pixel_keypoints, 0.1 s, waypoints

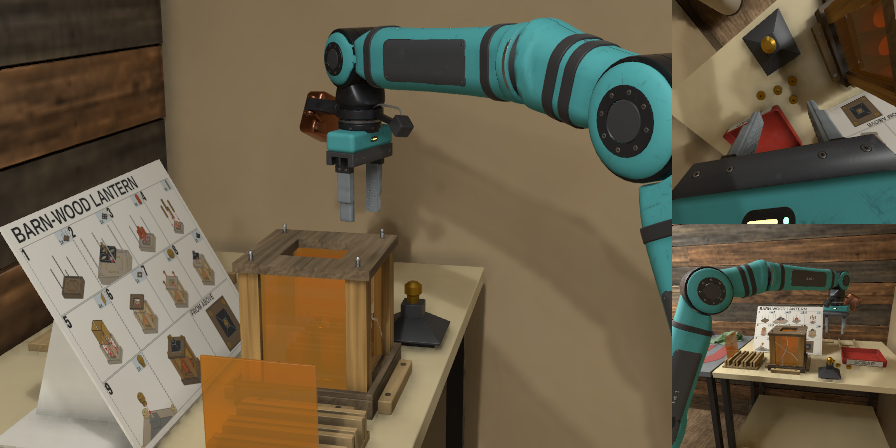R 37 -23 1435, 1 97 25, -55 21 -80, 62. Camera 518, -2 -97 -24

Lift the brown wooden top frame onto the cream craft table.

R504318418518439423492457416
